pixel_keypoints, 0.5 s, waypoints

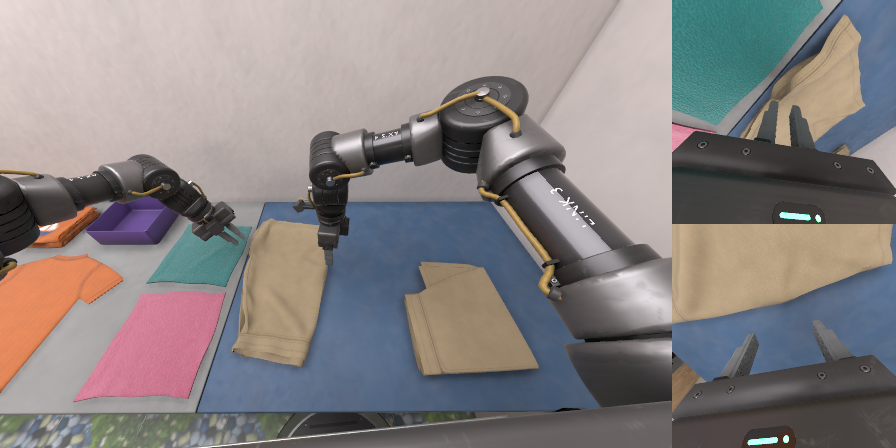R -12 69 628, 0 70 71, 14 -71 69, 76. L -312 47 714, 42 57 70, 77 -63 6, 18. Base. Camera 627, 0 -70 -72

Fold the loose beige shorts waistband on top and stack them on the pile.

R486495526485560525491520522 L381483456406514483398528460 B500500500
